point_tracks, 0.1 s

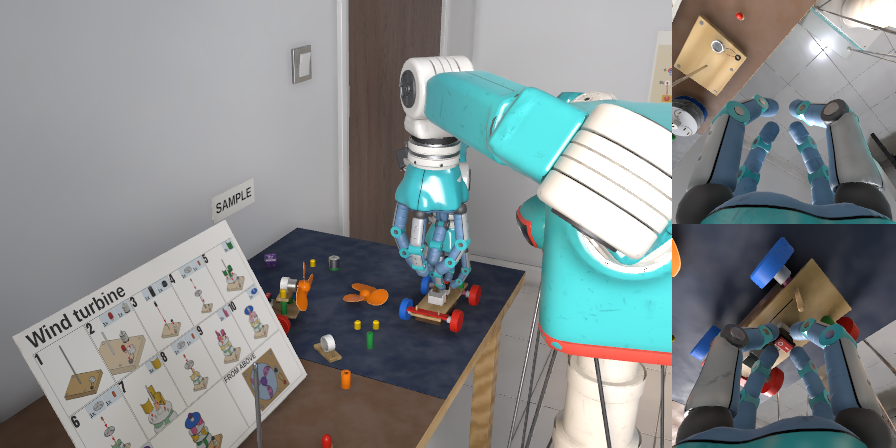R 218 114 1401, 1 93 37, 88 17 -44, 20, tips 0 -16 124, 17 0 124, 0 17 123, -17 0 124. L 114 46 859, 0 93 38, 48 -33 81, 18, tips 0 16 123, 16 0 124, 0 -16 123, -16 0 124. Base. Camera 689, -1 -93 -37
0: (446.9, 224.2, 1.356)
1: (434.7, 277.8, 1.410)
2: (453.5, 281.8, 1.392)
3: (0.000, -0.016, 0.124)
4: (0.017, 0.000, 0.124)
5: (0.000, 0.017, 0.123)
6: (-0.017, 0.000, 0.124)
10: (432.4, 166.7, 0.814)
11: (433.2, 254.5, 0.875)
12: (421.8, 266.1, 0.844)
13: (0.000, 0.016, 0.123)
14: (0.016, 0.000, 0.124)
15: (0.000, -0.016, 0.123)
16: (-0.016, 0.000, 0.124)
base: (0.000, 0.000, 0.000)

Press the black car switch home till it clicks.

0: (446.9, 224.3, 1.356)
1: (437.0, 278.3, 1.408)
2: (451.1, 281.4, 1.395)
3: (0.000, -0.010, 0.124)
4: (0.011, 0.000, 0.124)
5: (0.000, 0.011, 0.123)
6: (-0.011, 0.000, 0.124)
10: (432.4, 166.9, 0.814)
11: (433.3, 254.7, 0.875)
12: (421.8, 266.4, 0.844)
